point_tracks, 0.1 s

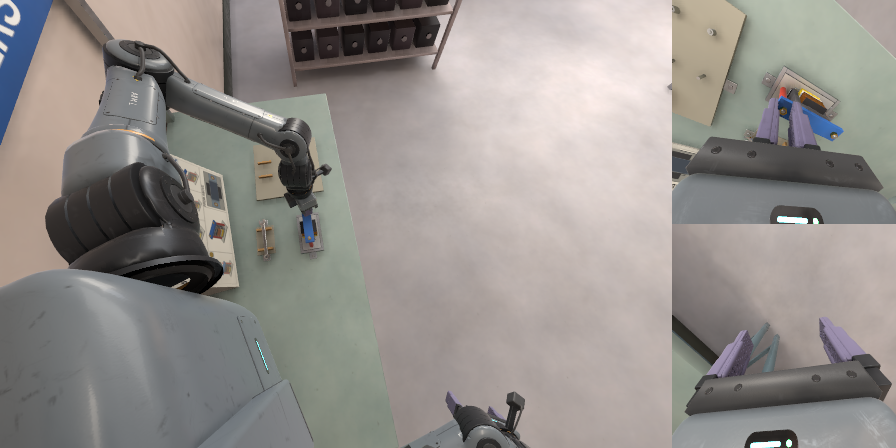R 341 462 658, 9 16 98, 94 30 -13, 94. L -94 -48 808, 0 37 93, 50 81 -32, 18. Base. Head 62 69. Camera 833, 0 -36 -93
0: (494.1, 436.3, 0.540)
1: (447.1, 396.7, 0.665)
2: (492.8, 414.4, 0.650)
10: (299.7, 188.8, 0.696)
11: (307.6, 212.5, 0.802)
12: (301.9, 202.8, 0.814)
base: (0.000, 0.000, 0.000)
head: (1.084, 1.199)

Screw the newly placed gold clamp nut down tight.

0: (494.0, 436.1, 0.540)
1: (447.1, 396.6, 0.666)
2: (492.7, 414.2, 0.651)
10: (299.7, 188.5, 0.696)
11: (309.3, 210.7, 0.804)
12: (299.5, 204.2, 0.812)
head: (1.082, 1.199)
